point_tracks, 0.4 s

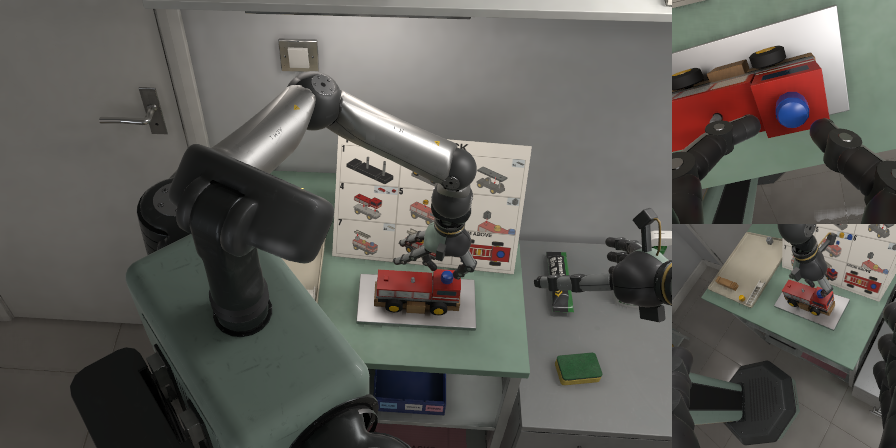R 366 67 1142, -49 -6 87, 86 -23 47, 126, tips 0 -75 145, 23 74 147, 0 74 147, -23 74 147. L 228 94 1615, 5 61 79, 91 29 -29, 34, tips 0 28 145, 23 -103 129, 0 -24 146, -23 -98 133. Base. Camera 1443, -3 -64 -77
0: (650.2, 278.5, 1.038)
1: (545.9, 281.2, 1.108)
2: (615.5, 256.2, 1.176)
3: (0.000, -0.075, 0.145)
4: (0.023, 0.074, 0.147)
5: (0.000, 0.074, 0.147)
6: (-0.023, 0.074, 0.147)
10: (447.4, 233.5, 1.520)
11: (456.2, 271.9, 1.607)
12: (431.6, 263.9, 1.623)
13: (0.000, 0.028, 0.145)
14: (0.023, -0.103, 0.129)
15: (0.000, -0.024, 0.146)
16: (-0.023, -0.098, 0.133)
base: (0.000, 0.000, 0.000)

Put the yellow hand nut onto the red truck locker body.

0: (649.4, 278.2, 1.038)
1: (545.2, 281.0, 1.108)
2: (614.9, 255.9, 1.176)
10: (404.1, 242.9, 1.497)
11: (429.0, 265.1, 1.593)
12: (403.5, 270.7, 1.604)
13: (0.000, 0.027, 0.145)
15: (0.000, -0.025, 0.146)
16: (-0.023, -0.101, 0.131)
